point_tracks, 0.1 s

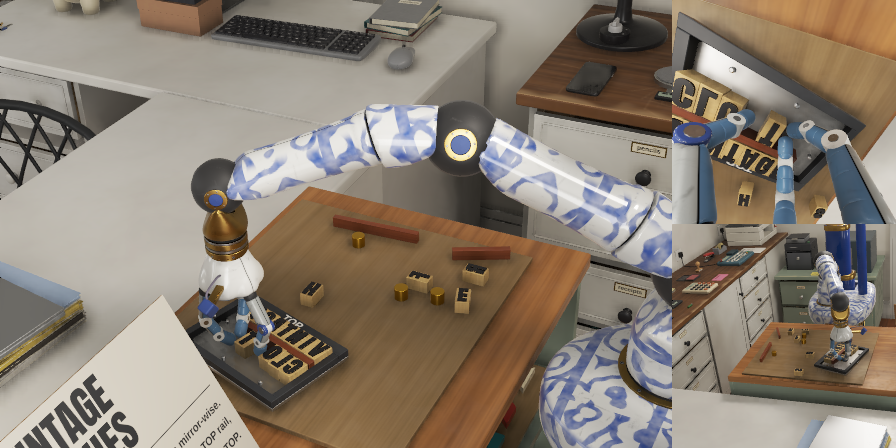R -142 161 1513, 5 84 54, -71 -35 61, 29, tips 0 -45 146, 10 6 146, -9 7 146. Base. Camera 988, -5 -84 -54
0: (228.8, 266.1, 1.448)
1: (248.8, 340.4, 1.498)
2: (226.6, 326.4, 1.528)
3: (0.000, -0.045, 0.146)
4: (0.010, 0.006, 0.146)
5: (-0.009, 0.007, 0.146)
base: (0.000, 0.000, 0.000)

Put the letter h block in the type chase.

0: (228.7, 265.8, 1.448)
1: (248.0, 339.7, 1.500)
2: (227.2, 326.6, 1.528)
3: (0.000, -0.039, 0.147)
4: (0.011, 0.006, 0.146)
